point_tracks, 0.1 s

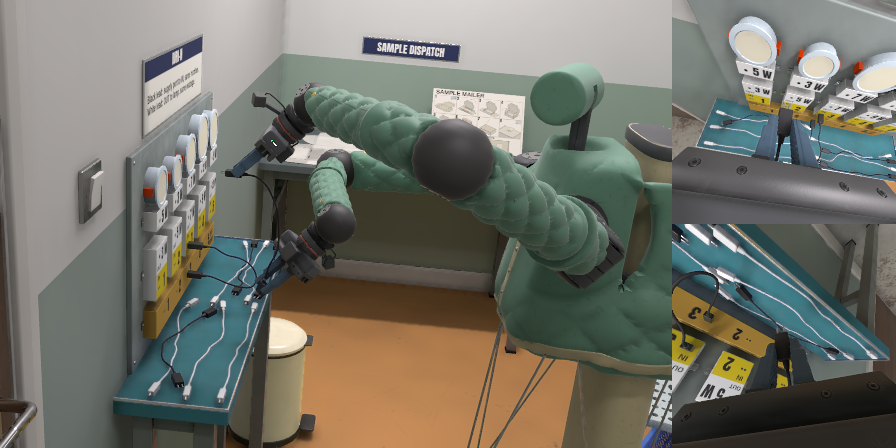R -158 133 1750, -76 64 11, 53 71 -47, 17. L -198 -112 1630, -76 60 25, 6 -33 94, 17. Base. Camera 1591, 8 -94 -33
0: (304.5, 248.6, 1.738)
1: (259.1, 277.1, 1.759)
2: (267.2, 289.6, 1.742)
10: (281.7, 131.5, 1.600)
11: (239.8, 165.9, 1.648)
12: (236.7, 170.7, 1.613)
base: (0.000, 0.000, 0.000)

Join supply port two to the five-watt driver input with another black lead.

0: (301.1, 247.7, 1.737)
1: (256.6, 277.8, 1.754)
2: (262.0, 285.0, 1.751)
10: (279.5, 142.8, 1.576)
11: (236.3, 178.6, 1.616)
12: (234.6, 181.4, 1.597)
